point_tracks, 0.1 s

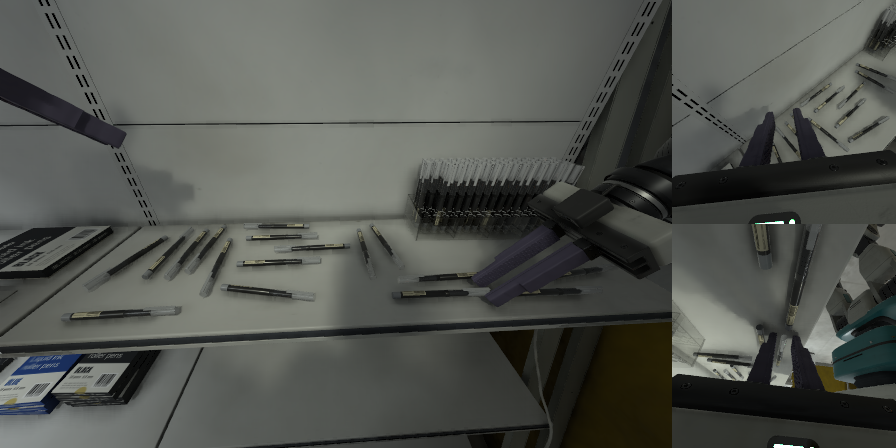R 227 93 329, -65 67 37, 4 51 -86, 24. L -318 -124 309, 39 25 89, 86 26 -45, 30. Base. Head 13 31. Camera 1366, 0 -86 -51
0: (574.5, 233.5, 0.285)
1: (480.5, 275.8, 0.348)
2: (499.2, 298.4, 0.311)
10: (-68.5, 52.8, 0.202)
11: (111.7, 134.8, 0.298)
12: (97.3, 131.7, 0.320)
base: (0.000, 0.000, 0.000)
head: (0.230, 0.540)

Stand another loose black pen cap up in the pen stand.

0: (573.9, 234.0, 0.285)
1: (484.2, 281.1, 0.340)
2: (494.2, 293.2, 0.320)
10: (-68.2, 52.8, 0.202)
11: (111.8, 134.8, 0.298)
12: (97.5, 131.7, 0.320)
